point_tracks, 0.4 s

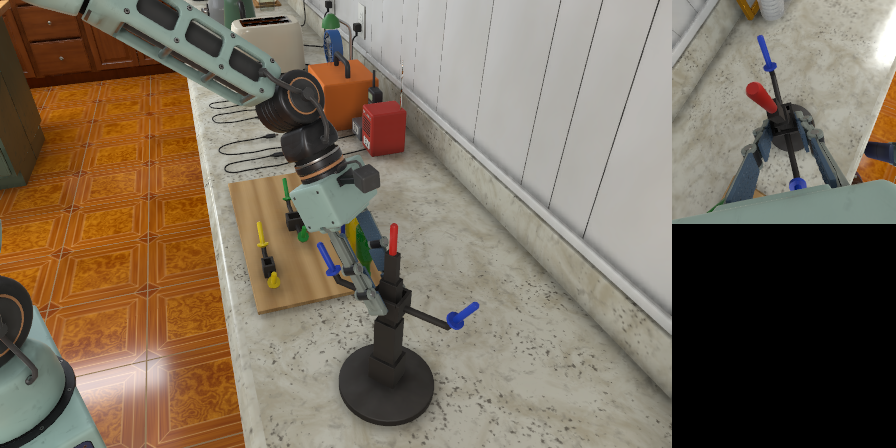R 64 91 707, 43 86 27, -55 49 -68, 39. Base. Camera 680, -2 -81 -58
0: (344.3, 213.7, 0.675)
1: (391.8, 277.1, 0.727)
2: (370.9, 301.6, 0.687)
base: (0.000, 0.000, 0.000)

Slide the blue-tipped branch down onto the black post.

0: (344.0, 224.0, 0.684)
1: (389.5, 287.7, 0.732)
2: (372.1, 308.6, 0.699)
